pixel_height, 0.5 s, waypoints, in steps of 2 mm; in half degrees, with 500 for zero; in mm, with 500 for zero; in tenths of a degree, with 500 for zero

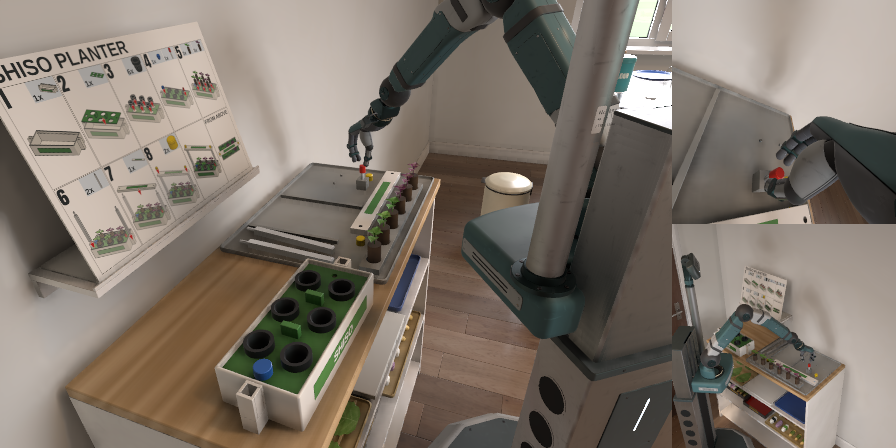R 53 475 1166, -1 100 -1, -58 0 81, 30, tips 15 24 124, 21 69 125, 4 70 125. Base. Camera 1438, -2 51 86, 100 4 0

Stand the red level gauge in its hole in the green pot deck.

R361156481501500499500t500500500i500500500m500500500 B500500500
